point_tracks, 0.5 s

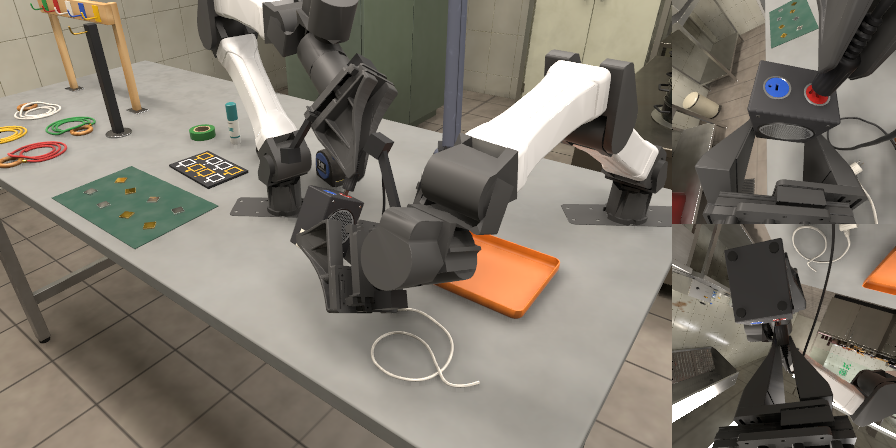R 21 -66 650, 39 78 -50, 67 13 73, 14. L -17 20 653, -71 19 67, 70 12 70, 60. Camera 488, -4 -85 -52
0: (315.5, 104.9, 0.709)
1: (342.9, 166.8, 0.637)
2: (360.6, 172.3, 0.662)
10: (398.1, 220.4, 0.572)
11: (343.5, 242.7, 0.682)
12: (297.1, 236.1, 0.625)

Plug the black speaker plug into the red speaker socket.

0: (315.9, 106.5, 0.709)
1: (345.7, 170.4, 0.642)
2: (358.2, 173.9, 0.659)
10: (398.3, 222.2, 0.574)
11: (341.5, 243.7, 0.680)
12: (300.9, 238.2, 0.631)
